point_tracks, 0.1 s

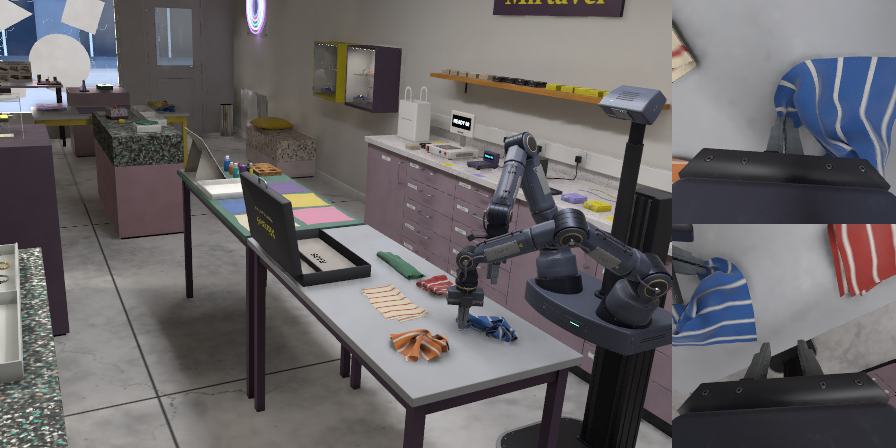R 527 183 2184, -4 95 30, -6 -30 95, 38. L 403 319 2066, -4 95 30, 100 5 -5, 2. Base. Camera 1774, 4 -95 -30
0: (494.8, 243.5, 2.149)
1: (493.4, 280.4, 2.157)
2: (488.4, 273.8, 2.212)
10: (464.8, 288.1, 2.030)
11: (464.7, 323.0, 2.065)
12: (457.6, 322.6, 2.067)
base: (0.000, 0.000, 0.000)

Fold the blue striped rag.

0: (494.8, 243.5, 2.149)
1: (493.4, 280.4, 2.157)
2: (488.3, 273.8, 2.212)
10: (464.7, 289.3, 2.031)
11: (464.8, 324.2, 2.066)
12: (457.4, 323.7, 2.067)
